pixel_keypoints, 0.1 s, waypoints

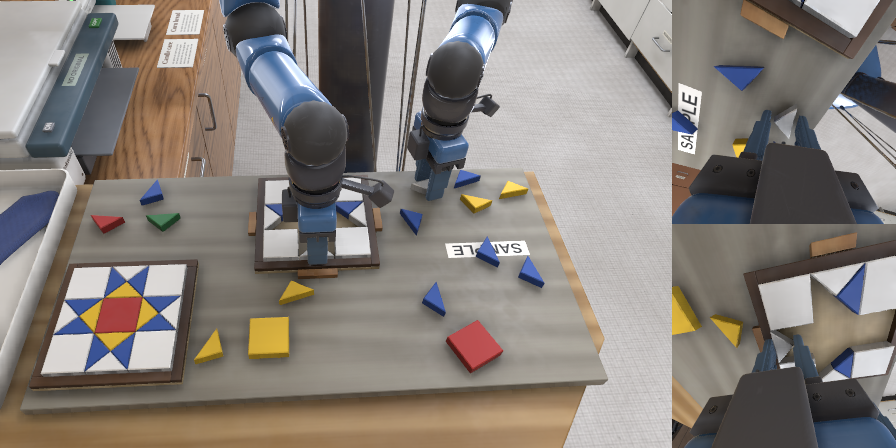R -29 35 777, -2 63 78, -6 -77 63, 28. L 159 -70 875, -2 63 78, -30 -74 60, 37. Base. Camera 669, 2 -63 -77

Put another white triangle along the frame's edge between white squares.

R479452501481554498480512502 L604357499587425495596451504 B500500500
